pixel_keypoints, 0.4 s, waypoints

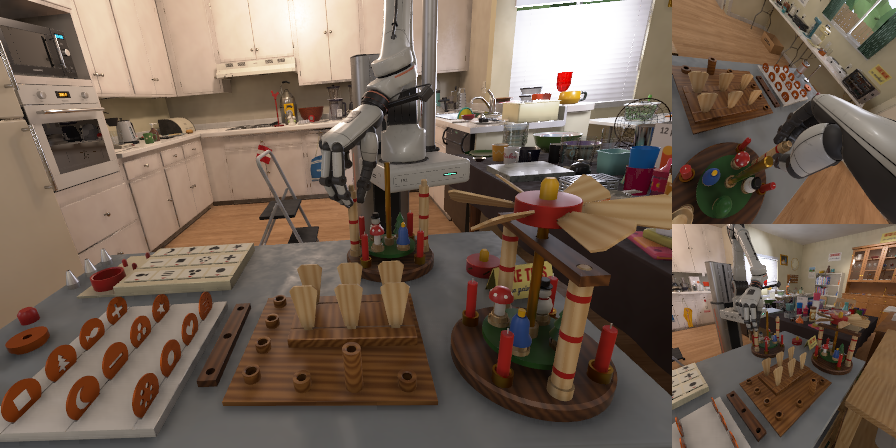R 36 -62 739, 5 94 33, -86 21 -47, 15, tips 21 48 177, 34 85 178, 9 84 179, -14 61 79, -31 60 72. Base. Camera 371, -8 -93 -35

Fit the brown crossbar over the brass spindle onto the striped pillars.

R514359491526442498505447485t500491500i500509500m500511500r500497508l501496509 B500500500
